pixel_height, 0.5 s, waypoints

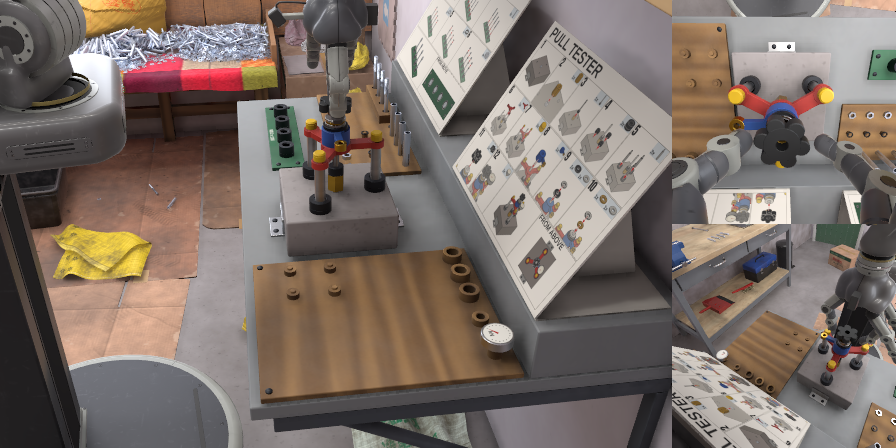R -3 480 1111, -1 100 2, -8 -2 100, 63, tips 0 -45 176, 30 124 157, 0 42 179, -30 125 157. Camera 716, 0 55 84, 100 0 0

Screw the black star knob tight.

R333096236500384500500i500500500m500501500r500500500
